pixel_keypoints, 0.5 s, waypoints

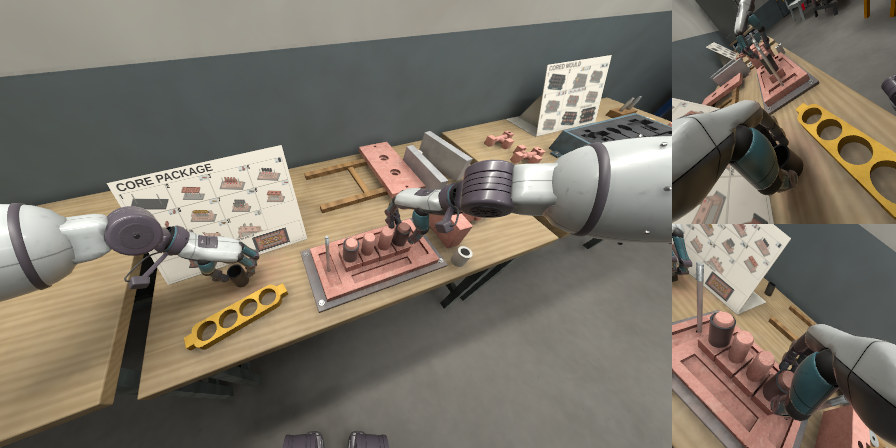R 185 15 625, -1 63 77, -58 -64 51, 46, tips 21 22 153, 30 90 155, 5 87 154. L -275 136 618, 0 63 77, -94 27 -22, 45, tips 22 -25 153, 30 -90 155, 6 -90 154. Base. Head 0 51. Camera 616, 0 -63 -78

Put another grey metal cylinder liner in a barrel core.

R597420405592490413570464426t500499500i500505500m500508500 L383537499390577501410568498t499499500i500505500m500510500 B500500500
